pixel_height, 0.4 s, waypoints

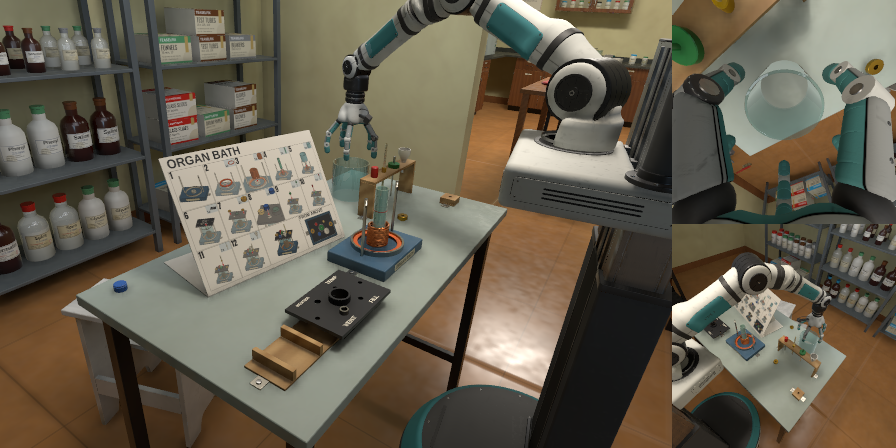R 69 396 1394, 0 100 0, -85 0 53, 140, tips 0 -78 147, 74 -24 147, 45 63 147, -45 63 147, -74 -24 147. Base. Camera 552, 2 43 90, 100 -5 0

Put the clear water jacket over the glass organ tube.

R350159122500501500501t500500500i500500500m500500500r500500500l500500500 B500500500
